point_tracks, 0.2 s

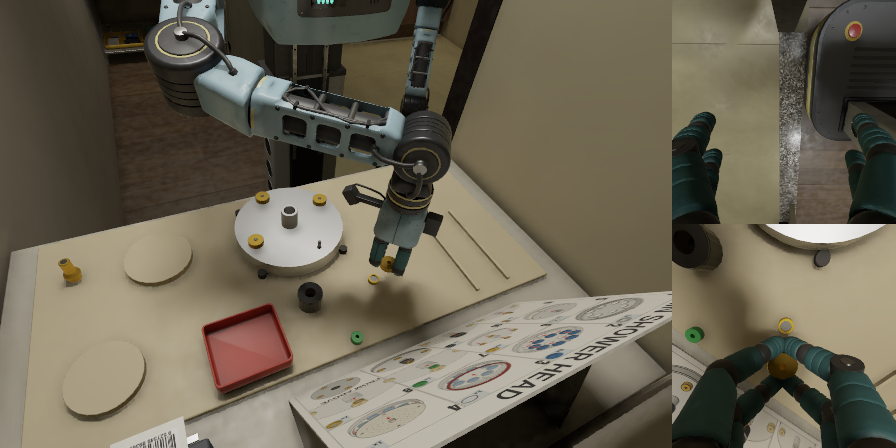R 87 60 611, -8 69 72, 38 -65 66, 0, tips 19 -6 131, 19 6 131, -19 4 131, -19 -8 131. L 211 -198 1282, -8 68 73, -91 25 -34, 112, tips 19 66 131, 19 -66 131, -19 -66 131, -19 66 131. Base. Camera 1358, 8 -68 -73
0: (404.0, 207.0, 0.525)
1: (386.7, 264.7, 0.605)
2: (390.2, 255.9, 0.618)
3: (0.019, -0.006, 0.131)
4: (0.019, 0.006, 0.131)
5: (-0.019, 0.004, 0.131)
6: (-0.019, -0.008, 0.131)
10: (404.8, 134.4, 1.194)
11: (380.2, 168.4, 1.260)
12: (413.4, 160.7, 1.304)
13: (0.019, 0.066, 0.131)
14: (0.019, -0.066, 0.131)
15: (-0.019, -0.066, 0.131)
16: (-0.019, 0.066, 0.131)
base: (0.000, 0.000, 0.000)

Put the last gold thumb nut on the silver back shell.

0: (378.3, 190.6, 0.539)
1: (367.5, 249.1, 0.619)
2: (365.2, 239.8, 0.633)
3: (0.019, 0.001, 0.128)
4: (0.019, -0.005, 0.126)
5: (-0.019, -0.006, 0.126)
6: (-0.019, 0.002, 0.127)
10: (404.7, 134.4, 1.194)
11: (380.2, 168.4, 1.260)
12: (413.4, 160.7, 1.304)
